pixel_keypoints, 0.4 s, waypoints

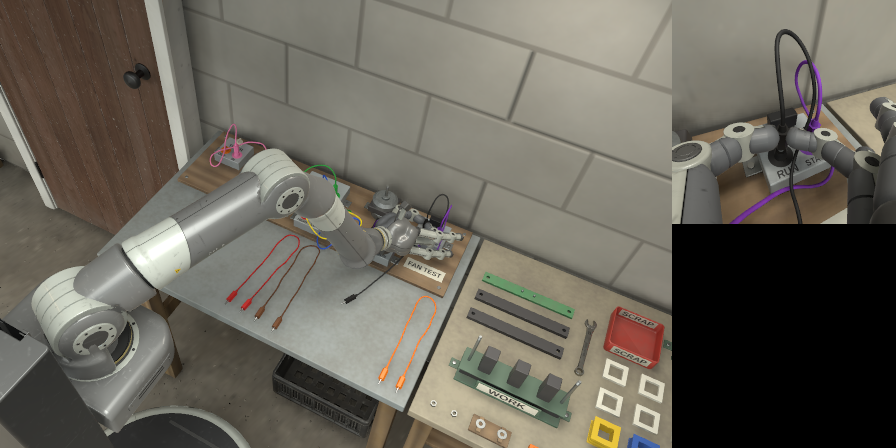R 244 -2 1586, 72 -20 67, 62 63 -47, 6, tips 0 -17 159, 30 96 176, 0 12 161, -30 96 176. Base. Camera 1289, 6 -64 -77

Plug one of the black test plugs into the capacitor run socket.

R559515503586498502589504504t500521486i500500501m500469477r500500500 B500500500
